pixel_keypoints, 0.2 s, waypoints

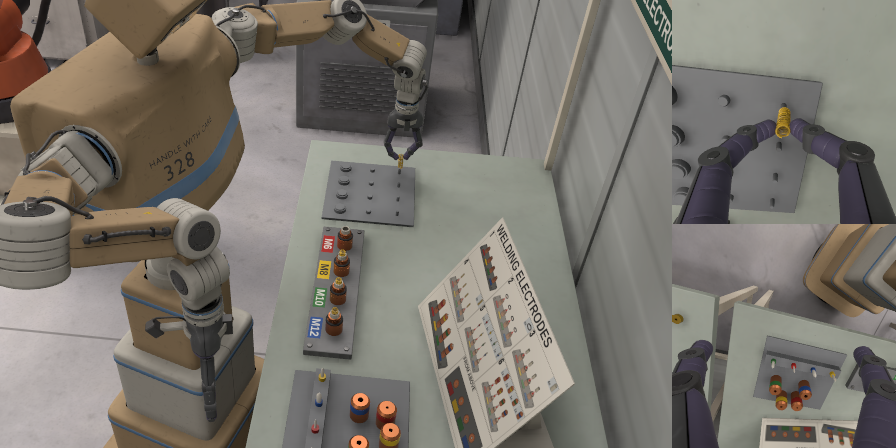R -201 242 1181, -3 75 66, -12 -66 74, 126, tips 0 -74 146, 0 74 147. L 179 -189 1998, -3 75 66, 100 -1 6, 10, tips 0 13 146, 0 -14 147. Base. Camera 1245, 4 -75 -66

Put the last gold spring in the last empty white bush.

R369649500i500500500 L565333484565390483558390483t500496499i500505498 B500500500
